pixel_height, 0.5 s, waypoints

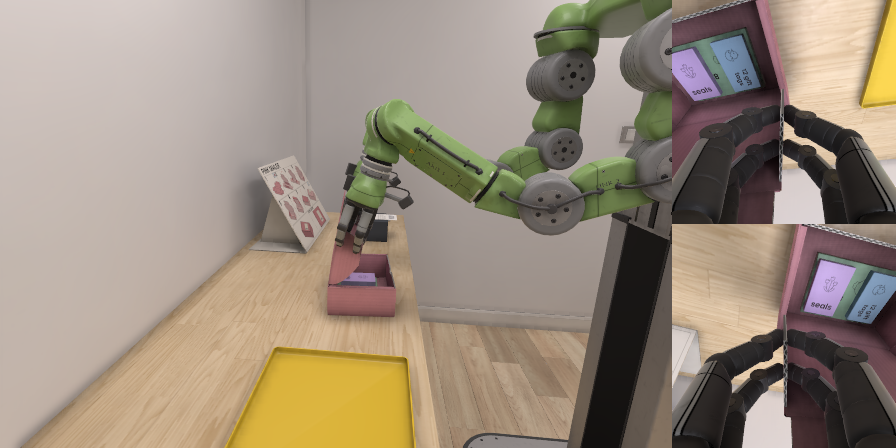R 43 253 988, -30 95 -2, 18 3 -98, 0, tips 18 -5 146, 18 8 146, -18 7 147, -18 -6 146. L 31 253 778, -30 95 4, -28 -4 -96, 0, tips 19 4 146, 18 -8 146, -18 -9 146, -18 4 146. Base. Camera 418, 0 26 96, 100 -1 0

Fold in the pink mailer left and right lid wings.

R358224150494528524500t500522487i500471483m500468480r500530481 L358249150509472524500t500479487i500529481m500529482r500472482 B500500500
